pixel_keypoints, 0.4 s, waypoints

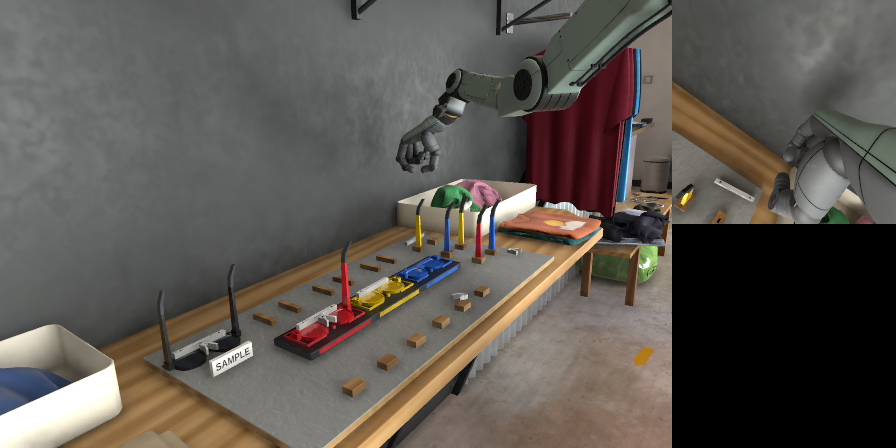R 229 -140 1382, 5 97 25, -76 -13 64, 9, tips 22 36 128, 24 75 130, 7 52 89, -13 49 79. Base. Camera 436, -5 -96 -26

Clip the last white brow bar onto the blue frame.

R580359505584423508577422504t500502500i500500501m500499500r500500500 B500500500
